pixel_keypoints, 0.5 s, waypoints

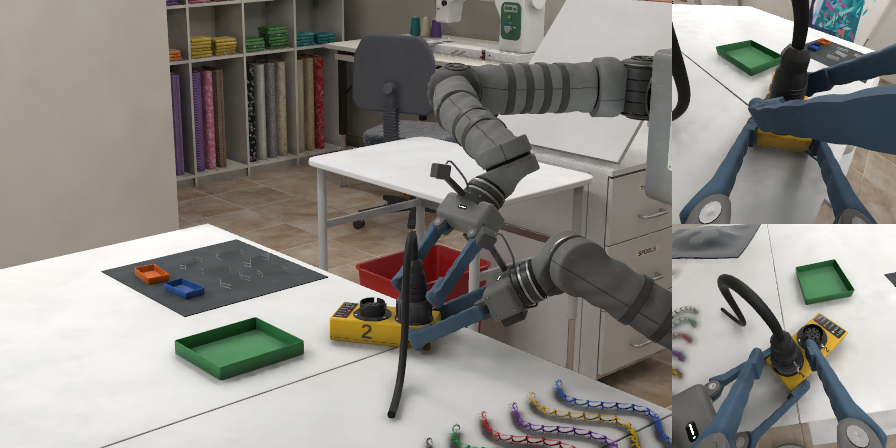R 127 97 1672, -58 78 -23, -60 -22 77, 64. L 138 158 1687, -83 40 39, 30 -28 91, 74. Camera 661, -1 -96 -29

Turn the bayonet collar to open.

R617519497593623497556601497 L657608500594638498582667503
